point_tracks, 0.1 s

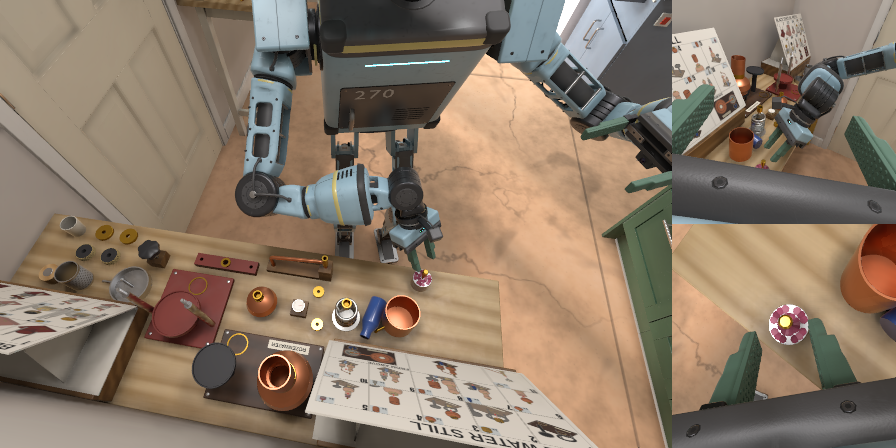R 209 86 848, 32 76 56, -77 56 -32, 40. L 462 -110 592, -96 26 -1, -23 -82 52, 110. Base. Camera 900, -1 -49 -87
0: (412.4, 220.2, 0.781)
1: (431.1, 251.4, 0.857)
2: (413.7, 266.3, 0.838)
10: (679.3, 138.5, 0.594)
11: (587.7, 130.5, 0.626)
12: (637.5, 187.0, 0.558)
base: (0.000, 0.000, 0.000)

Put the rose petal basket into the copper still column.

0: (412.4, 221.7, 0.783)
1: (431.1, 252.6, 0.860)
2: (413.8, 267.5, 0.840)
10: (679.3, 138.6, 0.594)
11: (587.6, 130.6, 0.626)
12: (637.4, 187.1, 0.559)
